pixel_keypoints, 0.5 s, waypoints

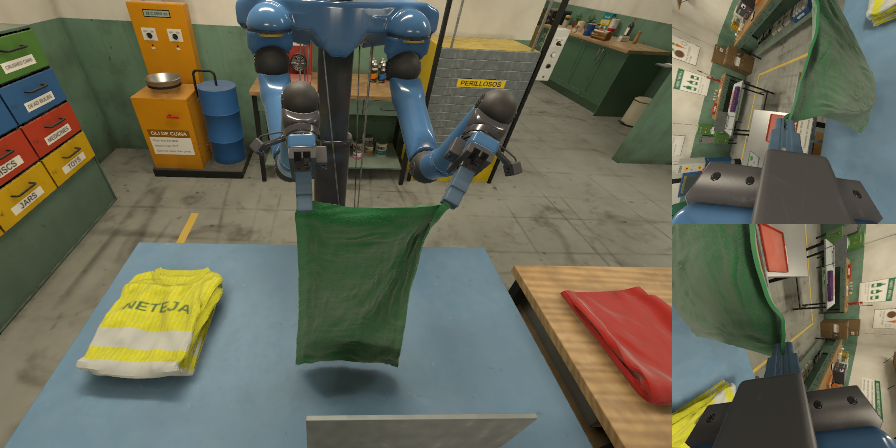R -57 -32 574, 7 97 -25, 7 -25 -96, 4. L 212 -45 577, -49 84 -25, -7 25 97, 2. Base. Camera 1690, 5 -76 -65

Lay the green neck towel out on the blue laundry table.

R467417591469501598469496593 L625420589600491589603487600 B500500500
